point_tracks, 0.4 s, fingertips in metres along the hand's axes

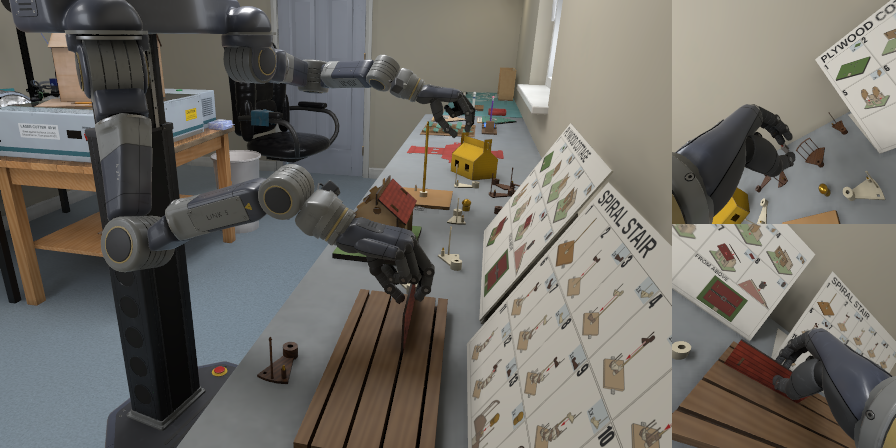R 109 102 770, 37 90 23, 90 -28 -34, 16, tips 15 31 124, 24 63 126, 7 62 126, -10 40 66, -21 39 59. L 307 -234 1264, 46 86 22, -87 38 30, 18, tips 15 -30 124, 24 -63 125, 7 -64 125, -10 -40 66, -21 -39 59. Base. Camera 438, 0 -94 -35
0: (380.1, 218.9, 0.742)
1: (396.4, 293.5, 0.776)
2: (419.1, 288.0, 0.764)
3 thumb: (0.015, 0.031, 0.124)
4 index: (0.024, 0.063, 0.126)
5 middle: (0.007, 0.062, 0.126)
6 ring: (-0.010, 0.040, 0.066)
7 little: (-0.021, 0.039, 0.059)
10: (439.2, 83.7, 1.237)
11: (452.0, 131.8, 1.270)
12: (466.4, 125.1, 1.258)
13 thumb: (0.015, -0.030, 0.124)
14 index: (0.024, -0.063, 0.125)
15 middle: (0.007, -0.064, 0.125)
16 ring: (-0.010, -0.040, 0.066)
17 little: (-0.021, -0.039, 0.059)
base: (0.000, 0.000, 0.000)

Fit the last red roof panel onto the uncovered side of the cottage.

0: (380.2, 219.1, 0.743)
1: (401.2, 292.5, 0.774)
2: (414.4, 289.3, 0.767)
3 thumb: (0.015, 0.039, 0.124)
4 index: (0.024, 0.052, 0.126)
5 middle: (0.007, 0.053, 0.126)
6 ring: (-0.010, 0.040, 0.065)
10: (439.2, 83.7, 1.237)
11: (451.9, 131.8, 1.270)
12: (466.3, 125.1, 1.258)
13 thumb: (0.014, -0.031, 0.124)
16 ring: (-0.010, -0.040, 0.065)
